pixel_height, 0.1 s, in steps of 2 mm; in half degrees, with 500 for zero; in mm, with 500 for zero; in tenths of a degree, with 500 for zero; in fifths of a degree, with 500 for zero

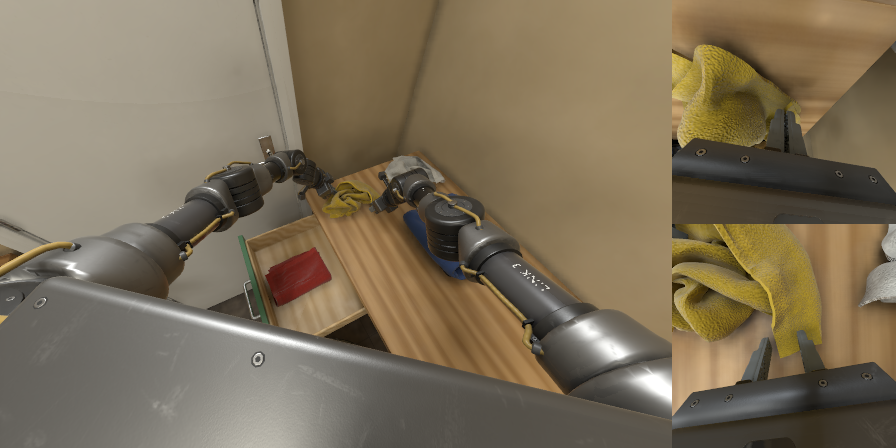R 164 716 568, -22 89 40, 81 -6 59, 36. L -11 699 637, 46 82 35, -38 -17 91, 3. Base. Head 12 56. Camera 1533, 0 83 56, 100 0 0

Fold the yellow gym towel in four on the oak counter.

R375206408499500500495 L332190417500500500498 B500500500 E500499
